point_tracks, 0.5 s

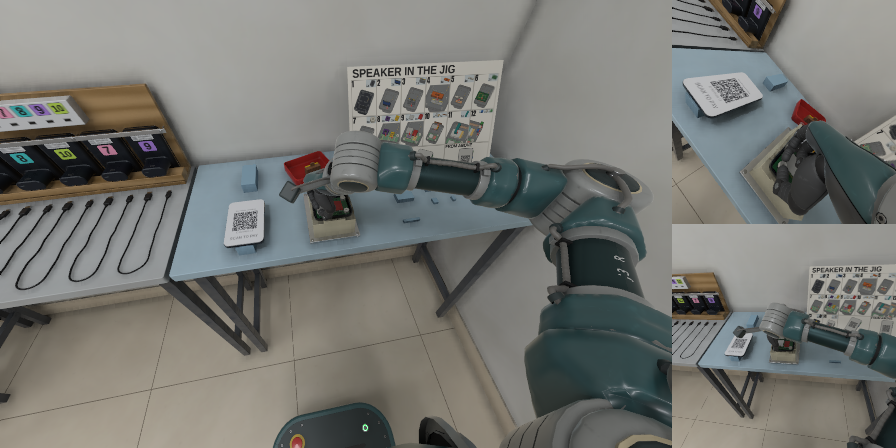R -36 -28 569, 0 64 77, -50 -67 55, 1, tips 18 35 106, 19 56 108, 6 45 63, -10 43 55, -22 42 51. Base. Camera 496, 0 -64 -77
0: (316.3, 168.2, 0.477)
1: (321.4, 213.9, 0.563)
2: (317.1, 208.0, 0.575)
3: (0.018, 0.035, 0.106)
4: (0.019, 0.056, 0.108)
5: (0.006, 0.045, 0.063)
6: (-0.010, 0.043, 0.055)
7: (-0.022, 0.042, 0.051)
base: (0.000, 0.000, 0.000)

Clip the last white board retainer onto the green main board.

0: (316.5, 172.1, 0.483)
1: (321.4, 216.3, 0.570)
2: (317.3, 210.5, 0.581)
3: (0.018, 0.039, 0.104)
4: (0.020, 0.052, 0.106)
6: (-0.010, 0.044, 0.055)
